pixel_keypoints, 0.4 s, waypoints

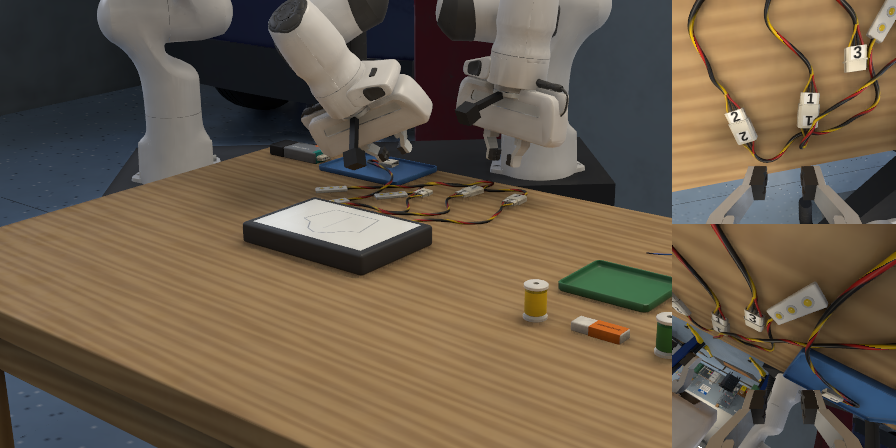R 89 -117 1764, 57 67 48, -78 26 57, 29. L 258 -106 1720, -12 96 26, -61 -28 74, 28. Camera 520, -3 -95 -32

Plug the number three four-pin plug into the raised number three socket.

R513273564559354560534377545 L627303454623407471647418472
